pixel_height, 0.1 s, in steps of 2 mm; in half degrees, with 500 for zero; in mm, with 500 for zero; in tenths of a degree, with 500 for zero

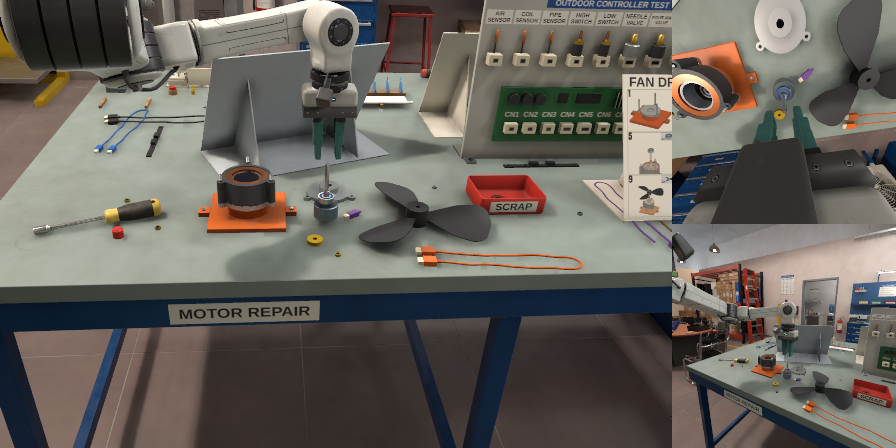R 2 447 1026, 0 100 0, 100 0 9, 26. Base. Camera 1479, 2 51 86, 100 -4 0

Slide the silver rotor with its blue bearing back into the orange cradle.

R326159506500500500500 B500500500
